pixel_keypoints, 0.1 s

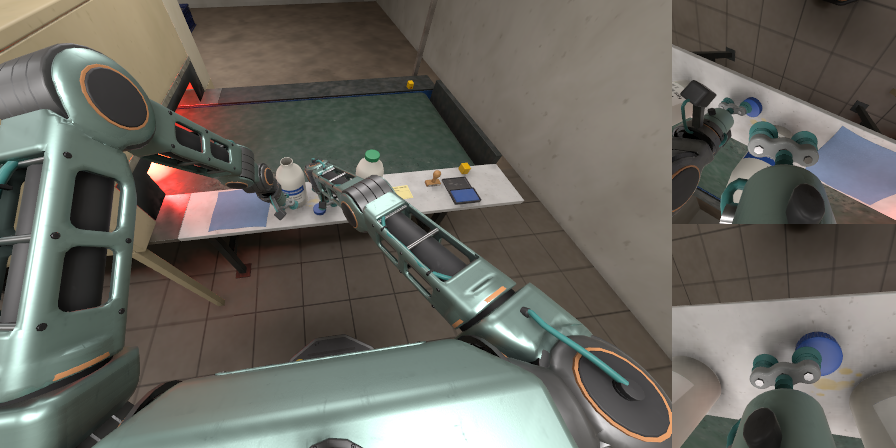R -29 -74 898, 17 51 85, -94 35 -2, 40. L -163 -56 745, 21 32 92, -95 29 12, 40. Camera 725, 0 -55 -83

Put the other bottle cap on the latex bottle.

R485439488499464489485472490 L433449500
